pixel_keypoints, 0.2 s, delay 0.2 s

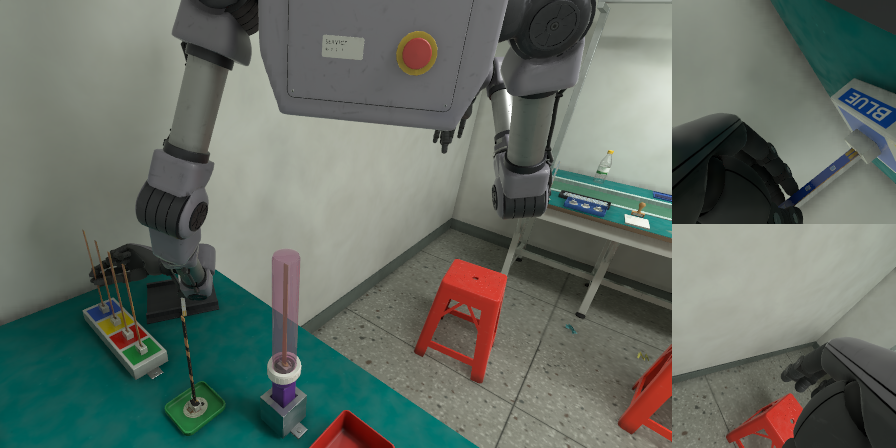R 298 -225 1020, -8 89 44, 13 -43 89, 96, tips 15 -12 123, 26 105 124, 5 106 125, -16 106 122, -40 102 103. L -546 127 834, -69 28 -67, 73 30 -62, 9, tips 15 -36 124, 22 -60 125, 5 -59 125, -12 -43 55, -28 -40 51. Base. Camera 643, 8 -89 -44

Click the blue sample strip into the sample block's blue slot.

R613313500 L321550509272583504266572515t500510501i501490500m500490500r500502506l501502505 B500500500
